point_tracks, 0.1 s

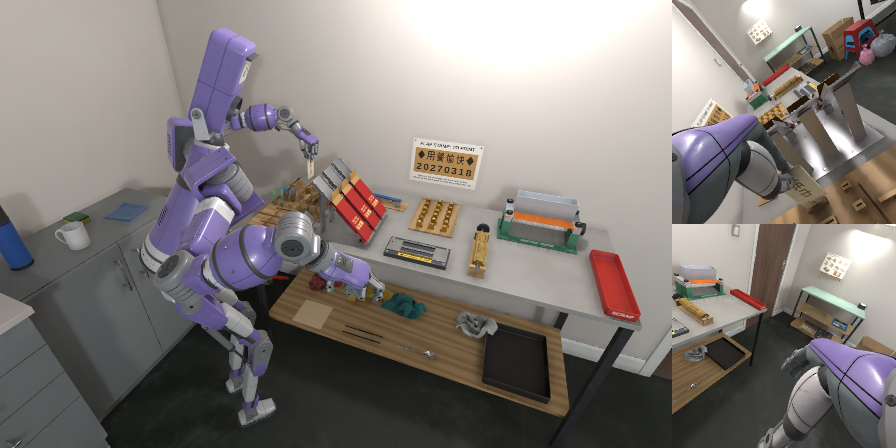R 38 150 804, 6 68 73, 99 7 -15, 88, tips 15 -5 124, 24 98 126, 6 98 125, -10 40 66. L -116 -293 1620, 7 85 52, -92 -15 37, 0, tips 15 -38 124, 17 -52 126, 7 -44 66, -10 -41 58. Base. Camera 881, -1 -84 -54
0: (350.4, 257.3, 0.716)
1: (328.3, 287.2, 0.812)
2: (376.0, 292.0, 0.796)
3: (0.015, -0.005, 0.124)
4: (0.024, 0.098, 0.126)
5: (0.006, 0.098, 0.125)
6: (-0.010, 0.040, 0.066)
10: (306.4, 132.2, 1.558)
11: (307.5, 158.1, 1.624)
12: (311.4, 158.5, 1.616)
13: (0.015, -0.038, 0.124)
14: (0.017, -0.052, 0.126)
15: (0.007, -0.044, 0.066)
16: (-0.010, -0.041, 0.058)
base: (0.000, 0.000, 0.000)

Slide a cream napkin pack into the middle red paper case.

0: (350.6, 257.3, 0.716)
1: (328.4, 287.3, 0.812)
2: (376.1, 292.1, 0.797)
4: (0.024, 0.099, 0.126)
5: (0.006, 0.099, 0.125)
6: (-0.010, 0.040, 0.065)
10: (302.5, 121.9, 1.511)
11: (305.1, 149.2, 1.574)
12: (309.2, 149.3, 1.566)
13: (0.015, -0.044, 0.122)
14: (0.017, -0.045, 0.123)
15: (0.007, -0.044, 0.065)
16: (-0.010, -0.042, 0.058)
